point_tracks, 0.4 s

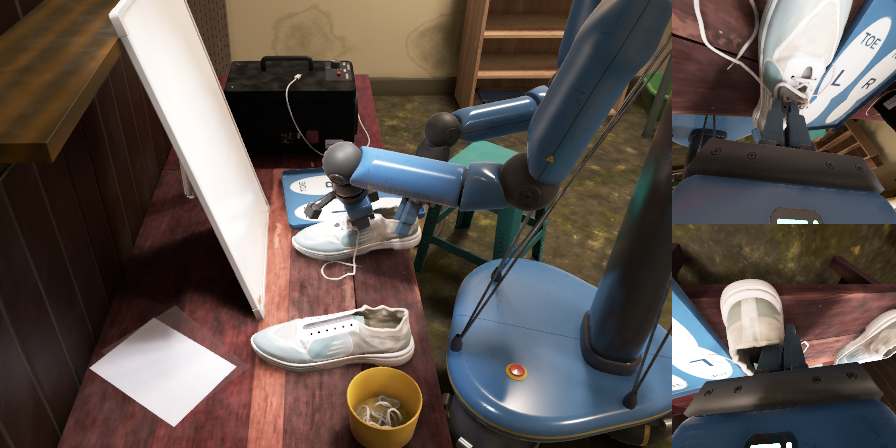R 141 8 1276, -35 89 29, 34 41 -85, 9. L 54 -8 1255, 18 45 87, -31 -82 49, 10. Base. Camera 825, 1 -80 -60
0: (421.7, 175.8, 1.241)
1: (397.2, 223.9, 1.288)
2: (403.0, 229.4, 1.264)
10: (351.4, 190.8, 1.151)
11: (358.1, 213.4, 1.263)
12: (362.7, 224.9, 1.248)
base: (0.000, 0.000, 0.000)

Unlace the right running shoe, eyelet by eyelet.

0: (421.9, 177.4, 1.243)
1: (398.4, 226.2, 1.287)
2: (402.4, 230.1, 1.270)
10: (345.2, 193.9, 1.152)
11: (352.5, 216.2, 1.264)
12: (357.0, 227.7, 1.249)
